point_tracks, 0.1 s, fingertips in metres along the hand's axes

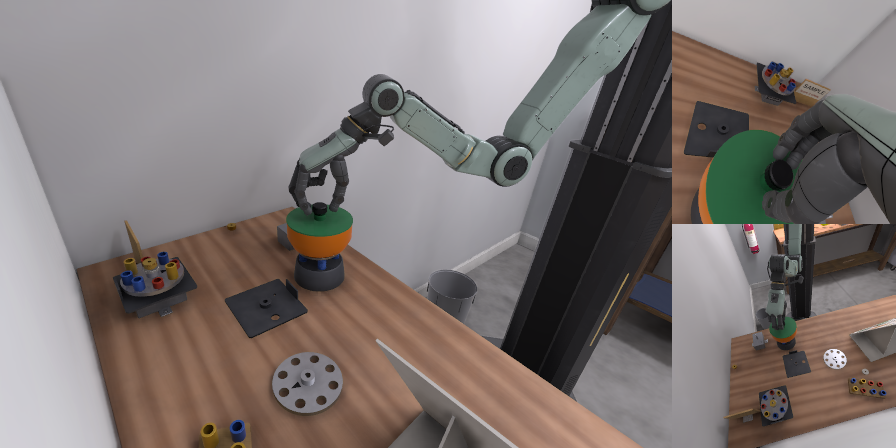R -34 -42 794, -3 87 49, -99 3 -13, 38, tips 19 27 149, 31 85 150, 8 85 150, -13 48 79. Base. Camera 1401, 3 -88 -48
0: (320.2, 151.3, 0.734)
1: (332.5, 203.5, 0.797)
2: (306.3, 204.2, 0.790)
3 thumb: (0.019, 0.027, 0.149)
4 index: (0.031, 0.085, 0.150)
5 middle: (0.008, 0.085, 0.150)
6 ring: (-0.013, 0.048, 0.079)
base: (0.000, 0.000, 0.000)

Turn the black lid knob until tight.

0: (319.5, 151.4, 0.735)
1: (330.9, 202.0, 0.805)
2: (306.9, 206.4, 0.782)
5 middle: (0.008, 0.085, 0.149)
